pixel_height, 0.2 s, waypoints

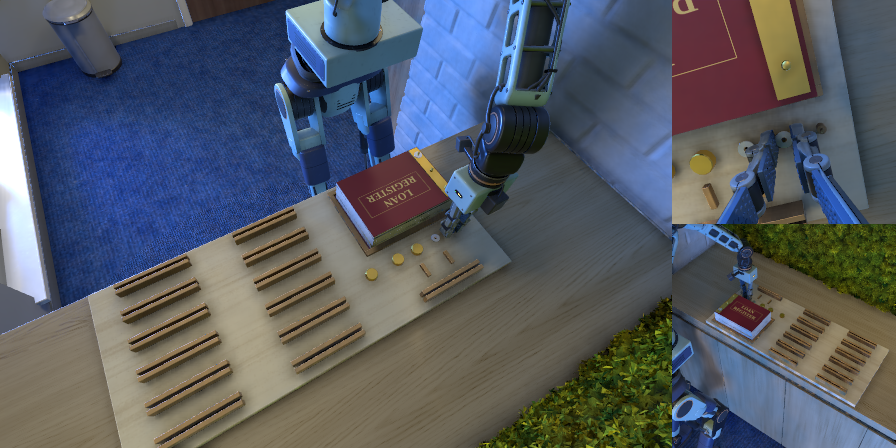R 264 643 359, 0 100 0, 87 0 49, 17. Base. Camera 687, 2 87 49, 100 -3 0

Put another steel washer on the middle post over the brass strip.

R453223050500500500483
